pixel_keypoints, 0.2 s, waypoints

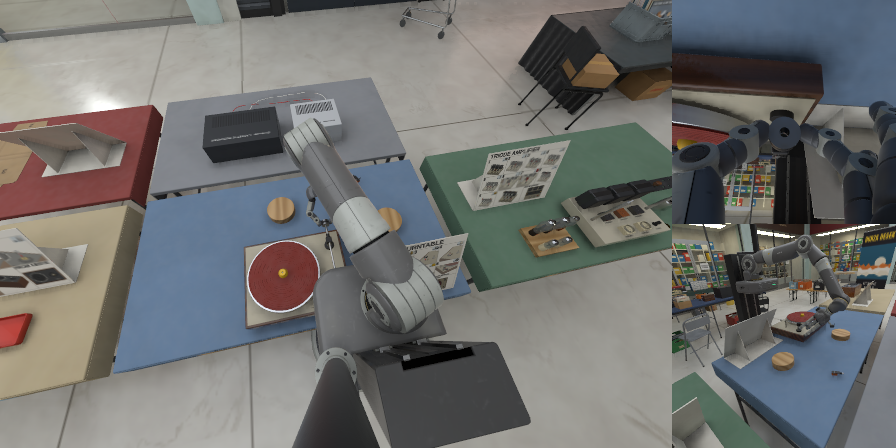R -51 -16 1010, 17 94 31, 97 -21 11, 27, tips 0 -26 175, 30 97 176, 0 24 177, -30 99 175. Base. Head -10 63. Camera 1027, 0 -45 -89

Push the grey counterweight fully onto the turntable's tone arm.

R484457495485496497492495495t500521492i500500500m500467485r500500500 B501500500
